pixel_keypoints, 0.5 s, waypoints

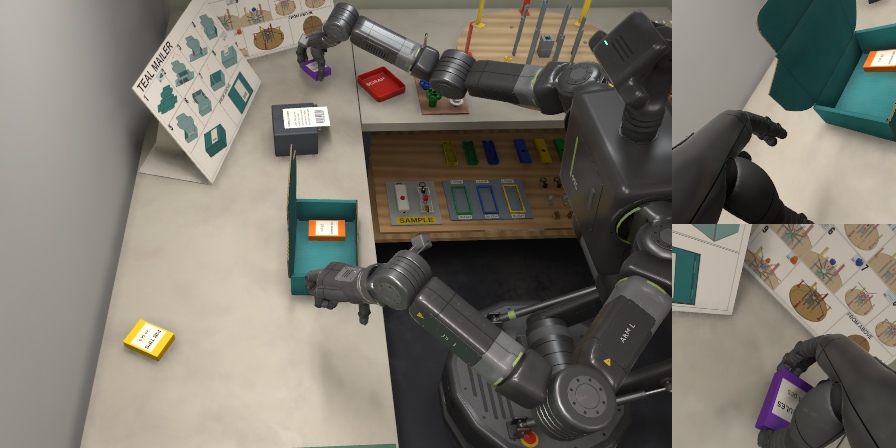R -65 -425 1828, -3 66 75, -60 -61 52, 60, tips 15 8 124, 23 83 125, 6 83 125, -10 43 56, -22 42 51. L 6 143 1206, -10 61 78, 81 51 -30, 92, tips 15 7 124, 24 -101 126, 7 -100 125, -10 -40 66, -21 -39 60. Base. Camera 1922, 2 -66 -75

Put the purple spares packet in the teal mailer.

R491246422501314429481299422t500511500i499494500m500494499r500500500l500500500 L510560500527640501479592499t500501500i500500500m500500500r500500500l501500499 B500500500
